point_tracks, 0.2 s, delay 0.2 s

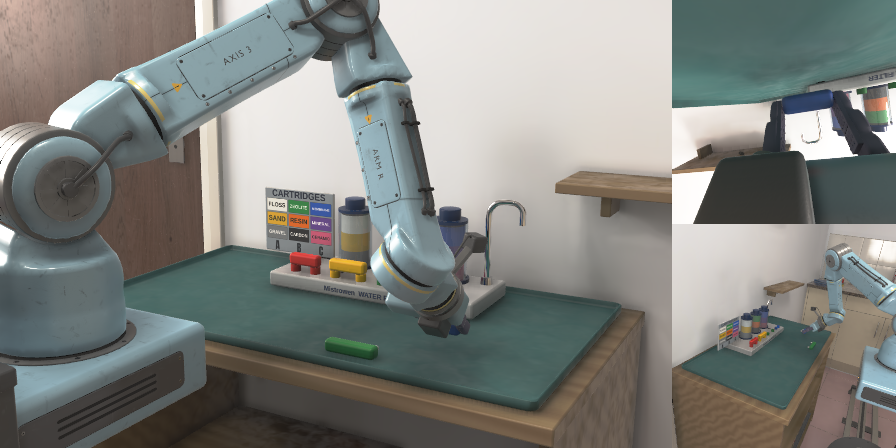R 170 140 1198, 40 49 77, -84 -13 52, 47. Base. Camera 445, 0 -98 -22
0: (430.7, 286.8, 1.105)
1: (480.8, 328.8, 1.181)
2: (436.6, 319.5, 1.216)
base: (0.000, 0.000, 0.000)

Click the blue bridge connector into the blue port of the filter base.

0: (423.8, 257.8, 1.128)
1: (464.1, 306.5, 1.204)
2: (444.2, 289.2, 1.232)
